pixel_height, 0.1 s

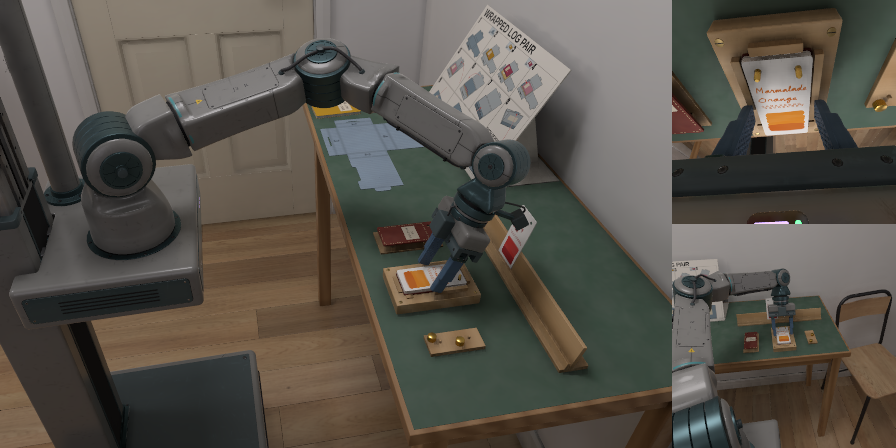R 165 670 739, -39 92 -7, 18 0 -98, 60. Base. Camera 715, 0 61 79, 100 0 0

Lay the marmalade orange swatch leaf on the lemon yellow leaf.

R432269047501500498508 B500500500
